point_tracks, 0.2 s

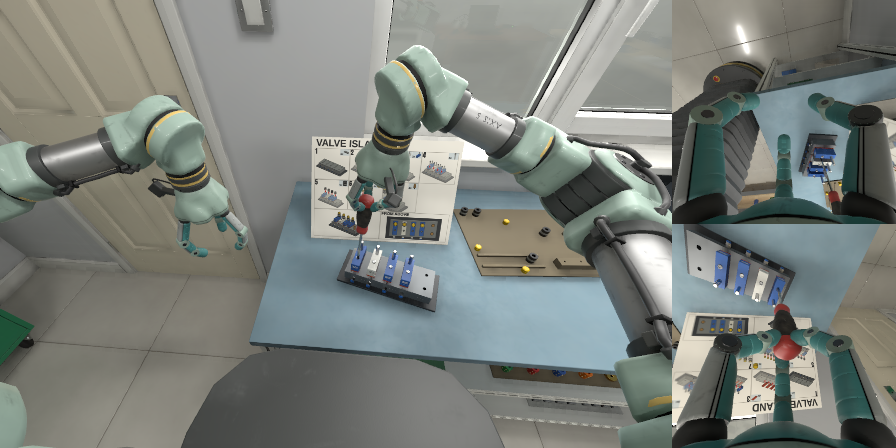R 66 -41 534, -13 58 81, -88 -44 18, 14, tips 0 -12 143, 12 10 144, -17 7 144. L -239 33 543, 0 69 72, -24 -70 67, 63, tips 0 39 147, 34 -20 147, -34 -20 146. Base. Head 5 46. Camera 1393, 0 -69 -72
0: (383.5, 157.0, 0.438)
1: (374.8, 206.5, 0.531)
2: (359.8, 199.4, 0.537)
3: (0.000, -0.012, 0.143)
4: (0.012, 0.010, 0.144)
5: (-0.017, 0.007, 0.144)
10: (198.0, 194.4, 0.456)
11: (220.9, 224.9, 0.570)
12: (218.9, 254.6, 0.515)
13: (0.000, 0.039, 0.147)
14: (0.034, -0.020, 0.147)
15: (-0.034, -0.020, 0.146)
base: (0.000, 0.000, 0.000)
head: (0.082, 0.798)

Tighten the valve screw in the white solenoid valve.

0: (384.8, 155.3, 0.440)
1: (372.0, 203.9, 0.534)
2: (362.7, 200.7, 0.535)
3: (0.000, -0.006, 0.140)
4: (-0.012, 0.004, 0.129)
5: (0.010, 0.001, 0.128)
10: (198.2, 194.5, 0.456)
11: (221.0, 224.9, 0.570)
12: (219.0, 254.6, 0.515)
15: (-0.034, -0.019, 0.146)
